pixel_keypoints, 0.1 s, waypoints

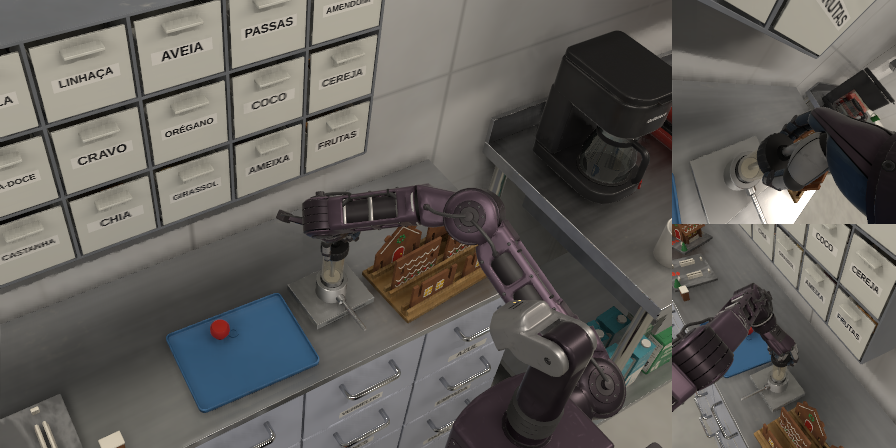R -2 42 1542, -6 68 73, 46 -63 62, 47, tips 13 9 104, 20 68 105, 5 68 105, -9 35 47, -18 35 42. Base. Camera 1322, 6 -68 -73

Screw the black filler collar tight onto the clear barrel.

R502468499491544502504518496t503531493i498483497m500484496r500499501l500500500 B500500500
